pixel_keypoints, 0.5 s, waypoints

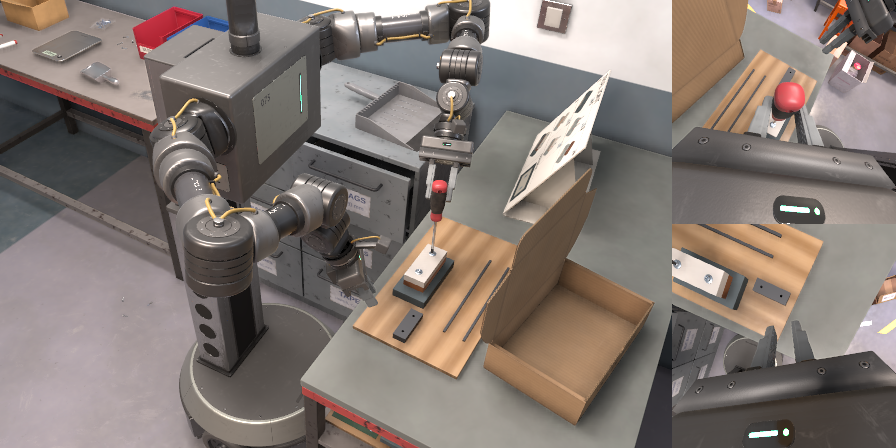R 69 143 1301, 43 66 62, 7 65 -75, 22. L 221 -62 1392, -18 98 -9, -97 -16 19, 32. Base. Camera 1114, 0 -75 -66

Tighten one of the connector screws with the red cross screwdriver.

R508548500 L624382495593453505610462500 B500500500
